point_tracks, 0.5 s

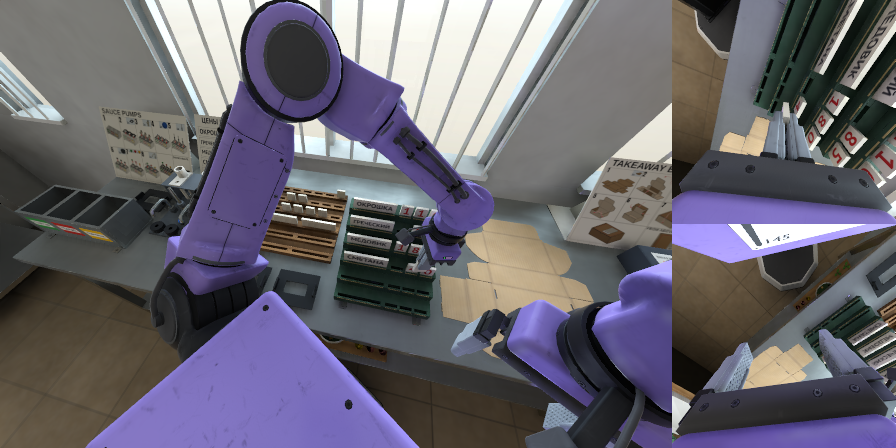R 197 178 259, 0 63 78, -73 -53 43, 94. L 218 96 554, -2 63 78, 0 -78 63, 7. Base. Head 43 51. Camera 694, 0 -63 -78
0: (601.6, 361.9, 0.165)
1: (563.0, 422.1, 0.234)
2: (457.8, 339.7, 0.283)
10: (441.8, 233.2, 0.461)
11: (421.6, 257.0, 0.563)
12: (424.3, 266.7, 0.546)
base: (0.000, 0.000, 0.000)
head: (0.753, 0.892)

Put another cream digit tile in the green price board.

0: (601.0, 361.4, 0.166)
1: (562.4, 421.7, 0.235)
2: (457.4, 339.4, 0.283)
10: (445.6, 260.7, 0.514)
11: (428.3, 279.4, 0.614)
12: (428.6, 286.2, 0.601)
